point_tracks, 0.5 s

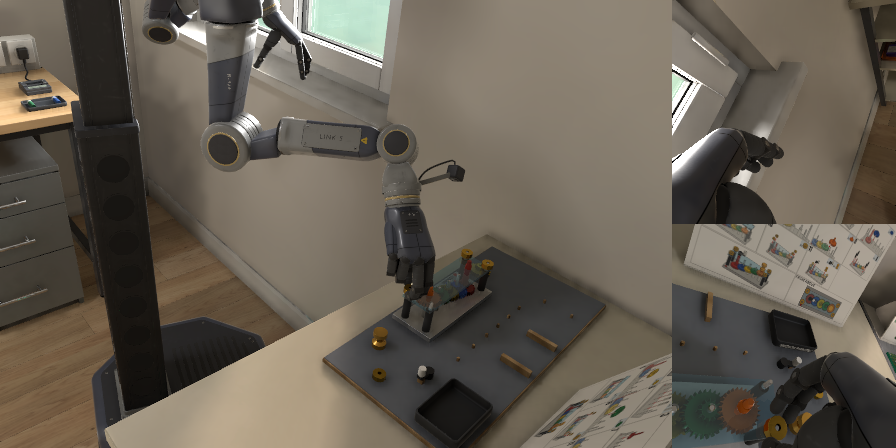R 128 105 955, -8 85 53, 22 53 -82, 20, tips 17 29 124, 24 64 125, 6 64 125, -10 40 61, -21 40 56. L -139 -389 1405, -25 83 50, -97 -18 -19, 96, tips 15 12 123, 21 -106 124, 4 -106 125, -13 -107 122, -28 -104 102. Base. Camera 671, 8 -85 -53
0: (420.8, 225.3, 0.892)
1: (405.9, 277.4, 0.971)
2: (413.5, 292.0, 0.938)
3: (0.017, 0.029, 0.124)
4: (0.024, 0.064, 0.125)
5: (0.006, 0.064, 0.125)
6: (-0.010, 0.040, 0.061)
7: (-0.021, 0.040, 0.056)
10: (289.6, 20.0, 1.345)
11: (256.7, 63.0, 1.394)
12: (302.1, 73.5, 1.416)
13: (0.015, 0.012, 0.123)
14: (0.021, -0.106, 0.124)
15: (0.004, -0.106, 0.125)
16: (-0.013, -0.107, 0.122)
17: (-0.028, -0.104, 0.102)
base: (0.000, 0.000, 0.000)

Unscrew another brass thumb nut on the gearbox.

0: (421.3, 226.1, 0.893)
1: (412.4, 282.1, 0.965)
2: (407.6, 288.8, 0.947)
3: (0.015, 0.037, 0.122)
4: (0.024, 0.062, 0.124)
5: (0.006, 0.061, 0.124)
6: (-0.010, 0.040, 0.064)
7: (-0.021, 0.039, 0.058)
10: (289.8, 20.1, 1.345)
11: (256.9, 63.0, 1.393)
12: (302.3, 73.6, 1.416)
